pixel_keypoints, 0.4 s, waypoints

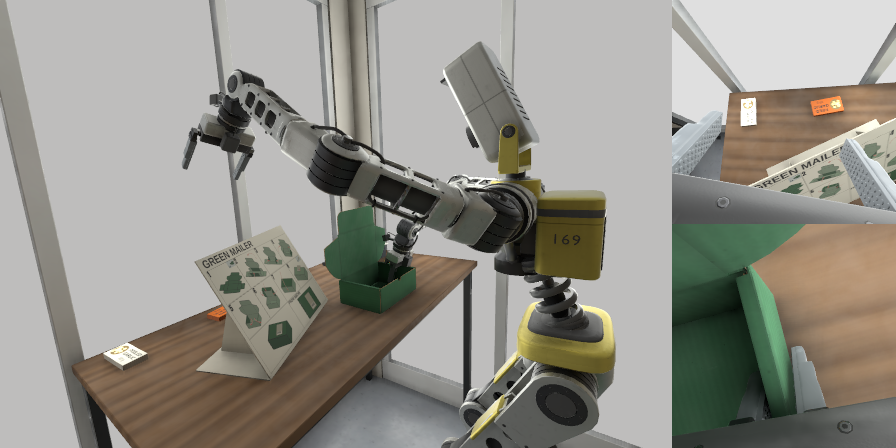R 212 205 1191, -18 91 38, 67 -17 73, 16. L -294 -132 759, -52 72 47, 75 11 66, 110. Base. Camera 438, -7 -98 -17

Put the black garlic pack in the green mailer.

R565533496552578492560572503 L395352501 B500500500
